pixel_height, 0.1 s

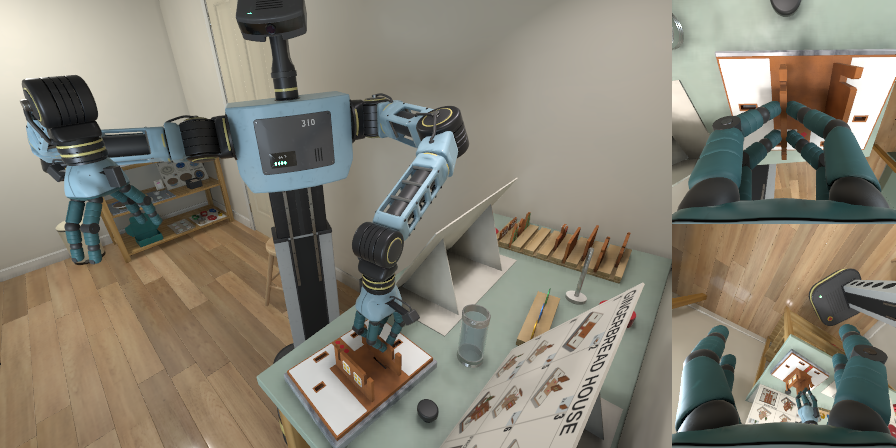R -400 243 497, 0 100 0, 27 0 96, 112, tips 19 -66 131, 19 66 131, -19 66 131, -19 -66 131. L 47 507 477, 0 100 1, -81 0 -58, 2, tips 19 8 131, 19 -10 130, -19 -9 131, -19 9 130. Base. Camera 606, -4 45 89, 100 8 0

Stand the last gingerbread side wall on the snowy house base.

R119233363t500500500i500500500 L379337098500500501498t500493497i500513494m500513494r500489495 B500500500
